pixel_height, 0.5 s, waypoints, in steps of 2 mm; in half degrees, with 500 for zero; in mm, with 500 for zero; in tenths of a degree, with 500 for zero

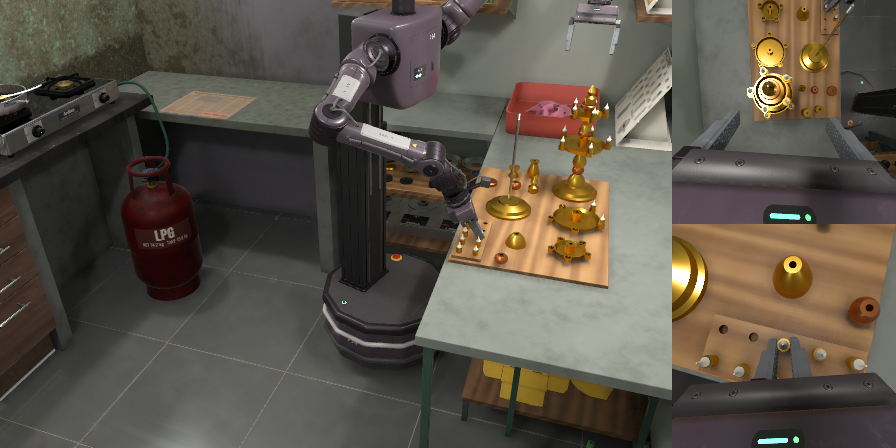R 368 944 1499, 50 87 -1, -3 0 -100, 15. L 723 528 1830, -16 93 -31, -89 0 46, 110. Base. Camera 1763, -2 51 86, 100 4 0

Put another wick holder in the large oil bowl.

R483222424500500499486 L589048618
